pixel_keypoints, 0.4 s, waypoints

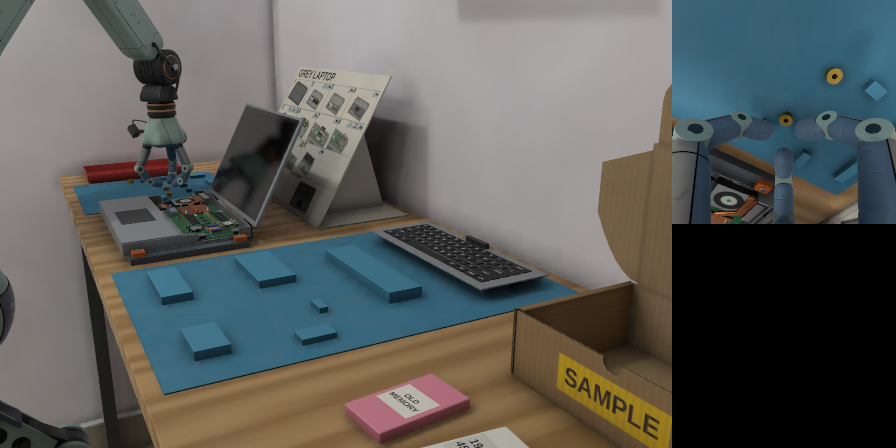R -364 -84 1444, 2 96 27, 86 -16 48, 24, tips 0 -20 133, 17 10 133, -18 10 133. Base. Camera 345, -2 -96 -28

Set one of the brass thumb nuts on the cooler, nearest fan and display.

R328376508324459510342456506t500500501i501500500m499500499 B500500500
